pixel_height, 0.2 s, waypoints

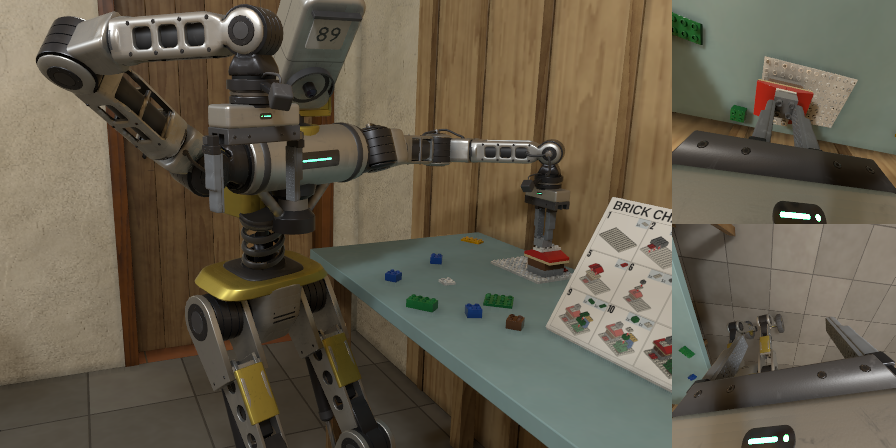R -103 153 803, 0 100 0, -74 0 -67, 110. L 534 383 1534, 0 100 0, -40 0 92, 25. Base. Camera 497, 0 23 97, 100 -1 0

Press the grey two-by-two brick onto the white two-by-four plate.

L542235108500500500475 B500500500
